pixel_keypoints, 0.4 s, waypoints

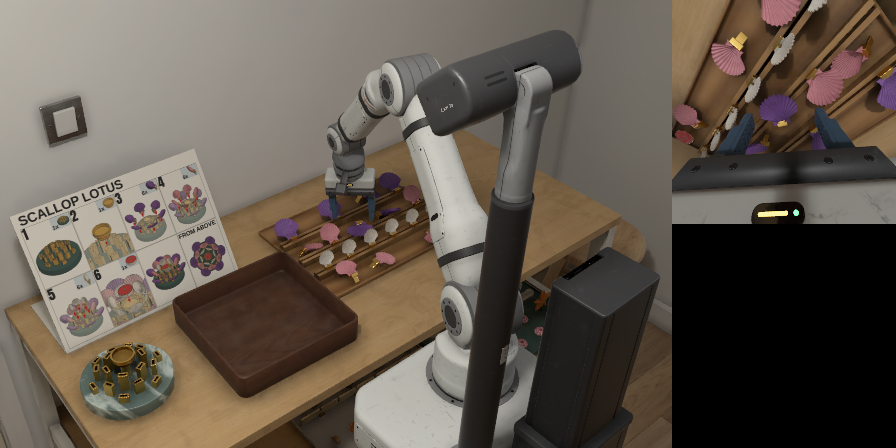R 41 -25 1924, 8 74 66, -99 -2 14, 75. Base. Camera 1205, 0 -81 -59

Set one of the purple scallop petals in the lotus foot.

R519423510542482510502482509 B500500500
